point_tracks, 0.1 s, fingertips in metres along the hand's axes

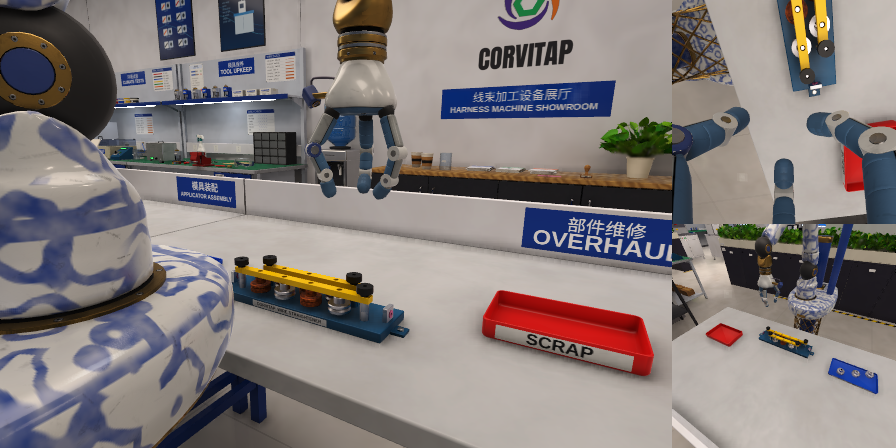R 31 -50 516, 0 98 22, 95 -7 29, 51, tips 0 -40 147, 26 15 147, -26 15 147. Base. Camera 1111, 0 -98 -22
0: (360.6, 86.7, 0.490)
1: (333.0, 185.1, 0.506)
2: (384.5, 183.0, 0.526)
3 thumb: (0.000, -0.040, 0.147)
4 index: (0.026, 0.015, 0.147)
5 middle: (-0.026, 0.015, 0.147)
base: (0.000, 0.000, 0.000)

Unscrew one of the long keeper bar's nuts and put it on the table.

0: (362.2, 100.1, 0.501)
1: (338.4, 194.6, 0.528)
2: (383.1, 194.9, 0.526)
3 thumb: (0.000, -0.027, 0.147)
4 index: (0.022, 0.013, 0.147)
5 middle: (-0.022, 0.013, 0.147)
